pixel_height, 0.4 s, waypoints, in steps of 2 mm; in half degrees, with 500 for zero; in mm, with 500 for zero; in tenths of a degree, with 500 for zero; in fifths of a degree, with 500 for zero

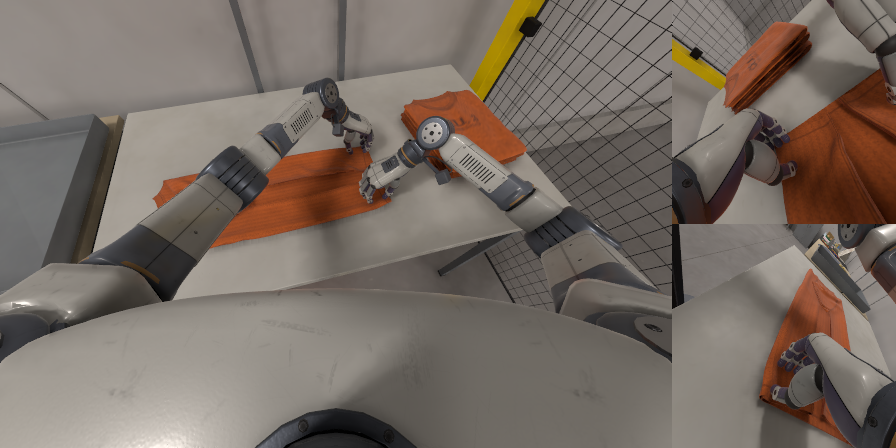R 123 550 368, -2 100 0, -97 -2 -24, 30, tips 15 24 125, 21 69 126, 4 69 126, -13 70 122, -28 72 109. L 72 550 556, 3 100 1, -97 3 -24, 30, tips 15 -24 124, 21 -69 125, 4 -70 125, -13 -70 122, -27 -72 110. Base. Head 0 63. Camera 1393, 0 89 45, 100 0 0

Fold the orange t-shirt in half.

R376197418500500500499i500499500m500499500r500501500l500500500 L357150418500500500499t500500500i500500500m500500501r500500500l500500500 B500500500 E500499
